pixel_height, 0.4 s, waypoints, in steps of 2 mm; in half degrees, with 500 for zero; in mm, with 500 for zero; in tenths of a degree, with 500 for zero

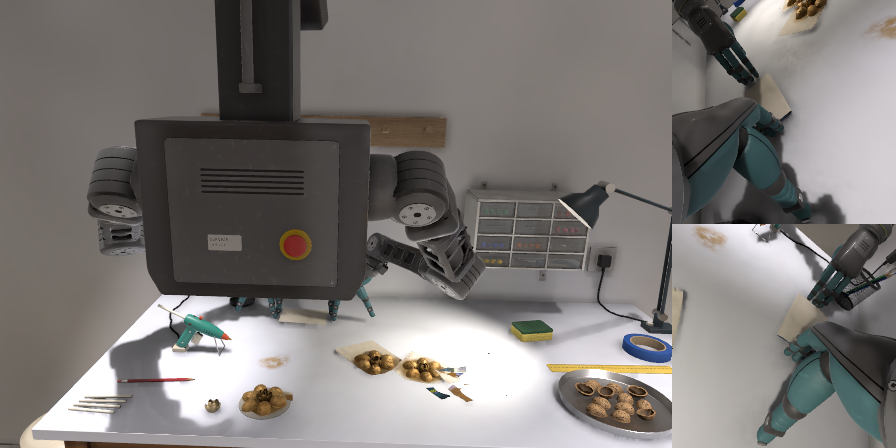R 60 623 1315, 13 99 0, -99 13 6, 96, tips 15 -10 124, 21 104 125, 4 104 125, -13 105 122. L -226 623 1331, -13 99 1, -99 -13 6, 96, tips 15 11 123, 21 -104 125, 4 -104 125, -12 -105 122. Base. Camera 1395, 0 25 97, 100 -2 0

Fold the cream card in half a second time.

R345314384500500499500t500500500i500500501m499503500 L263311384500500501499t500499500i500500500m499500500r500500500
